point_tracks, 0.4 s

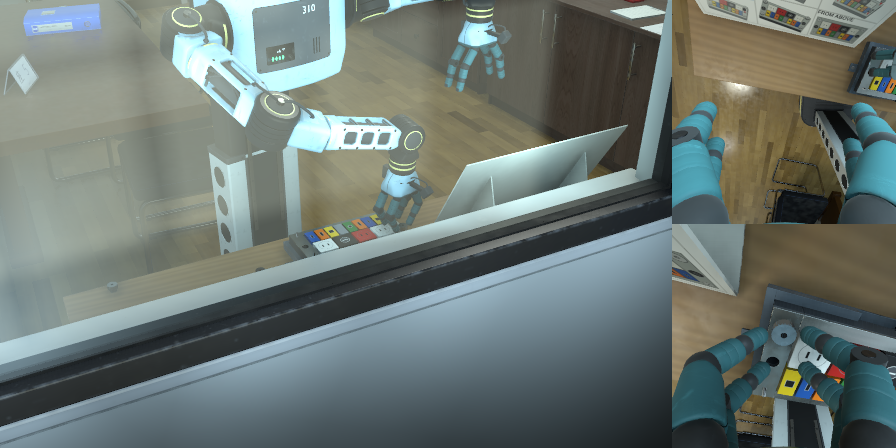R 140 -9 1785, -3 83 56, -75 35 -56, 27, tips 18 -21 131, 19 22 131, -19 21 131, -19 -21 131. L 321 -338 1799, 3 86 51, -81 31 -50, 112, tips 19 66 131, 19 -66 131, -19 -66 131, -19 66 131. Base. Camera 966, -3 -86 -51
0: (400.4, 173.6, 1.718)
1: (403.6, 215.4, 1.798)
2: (389.0, 222.5, 1.772)
3: (0.018, -0.021, 0.131)
4: (0.019, 0.022, 0.131)
5: (-0.019, 0.021, 0.131)
6: (-0.019, -0.021, 0.131)
10: (477.7, 24.8, 1.738)
11: (453.3, 82.8, 1.766)
12: (494.5, 70.1, 1.831)
13: (0.019, 0.066, 0.131)
14: (0.019, -0.066, 0.131)
15: (-0.019, -0.066, 0.131)
16: (-0.019, 0.066, 0.131)
base: (0.000, 0.000, 0.000)

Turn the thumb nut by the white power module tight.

0: (399.5, 175.0, 1.712)
1: (392.0, 217.5, 1.790)
2: (396.8, 227.6, 1.750)
4: (0.019, 0.023, 0.131)
5: (-0.019, 0.022, 0.131)
